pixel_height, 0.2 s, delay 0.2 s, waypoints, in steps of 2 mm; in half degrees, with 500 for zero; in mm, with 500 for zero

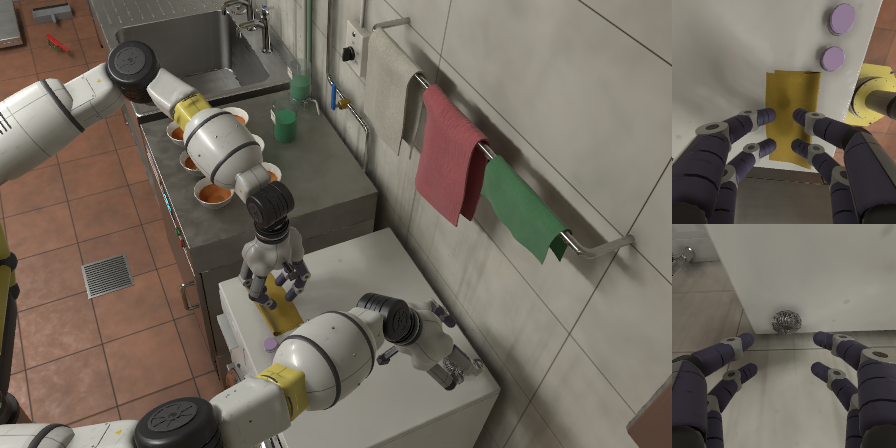R 331 1292 785, 59 77 25, -39 0 92, 98, tips 29 -62 235, 29 62 235, -29 61 235, -29 -62 235. L -111 1363 998, 0 100 0, -86 0 -52, 26, tips 29 26 235, 29 -26 234, -29 -26 234, -29 26 234. Camera 2262, 3 74 68, 100 -4 0

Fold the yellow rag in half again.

R451349485500500500500t500501500i500501500m500500500r500500500 L277295436500499500499t500500499i500500500m500499500r500500500
